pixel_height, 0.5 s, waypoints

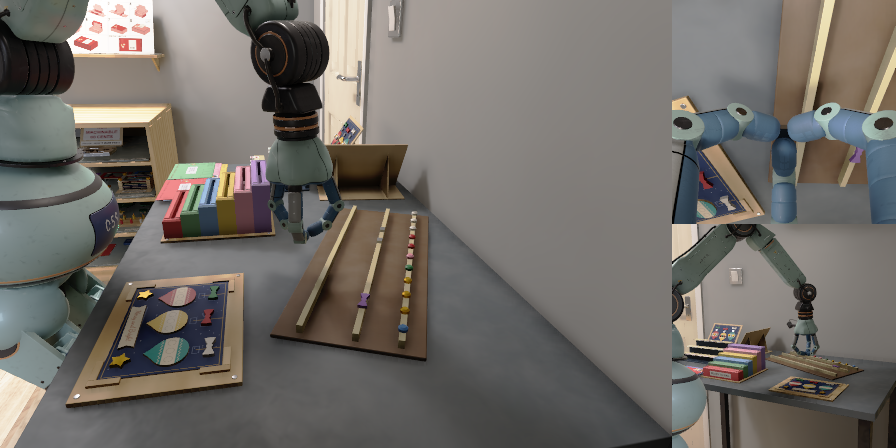R -41 264 555, 6 100 1, 81 -4 -59, 8, tips 0 -12 133, 10 6 133, -10 6 132. Base. Camera 336, 1 40 92, 100 -2 0

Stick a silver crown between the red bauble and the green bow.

R263246066496414497492t500508494i489494492m510495493 B500500500
